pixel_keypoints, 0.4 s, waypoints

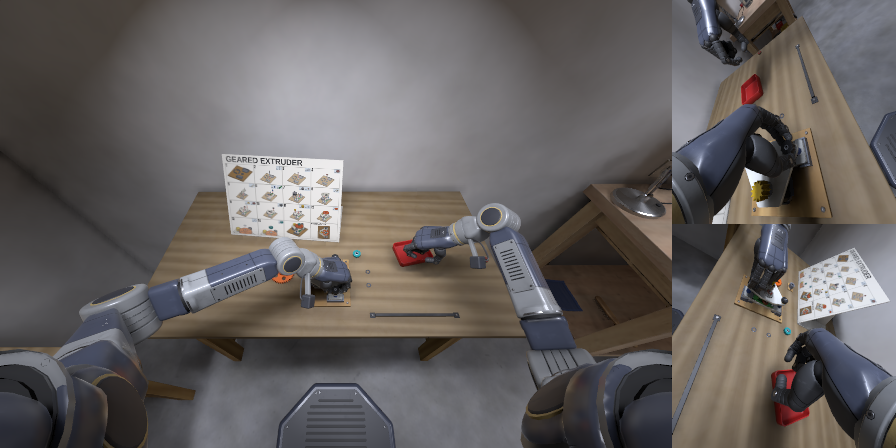R 251 106 703, 0 64 77, -94 -26 21, 11, tips 18 28 106, 17 66 107, 6 43 74, -10 40 66, -22 39 59. L 0 194 702, -1 64 77, -97 19 -17, 18, tips 14 -28 124, 23 -61 125, 7 -61 125, -10 -40 60, -21 -40 55. Base. Head 0 50. Camera 734, 0 -64 -77

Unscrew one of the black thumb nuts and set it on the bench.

R595515500586553501578550499t500500500i500500500m500500500r500500500l500500500 L498565502497599497501590506t502491498i499504499m500504499r500499497l500499497 B500500500
